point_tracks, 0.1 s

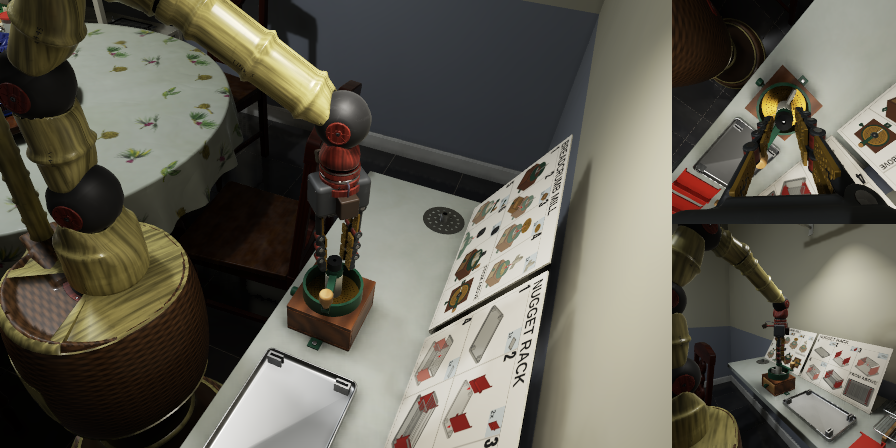R -2 59 926, -4 75 66, 93 -22 31, 35. Base. Camera 1682, 5 -75 -66
0: (336.9, 203.8, 0.847)
1: (319.6, 259.6, 0.918)
2: (348.2, 252.1, 0.935)
base: (0.000, 0.000, 0.000)

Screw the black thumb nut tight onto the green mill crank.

0: (337.4, 204.0, 0.848)
1: (324.1, 264.1, 0.911)
2: (344.2, 248.0, 0.943)
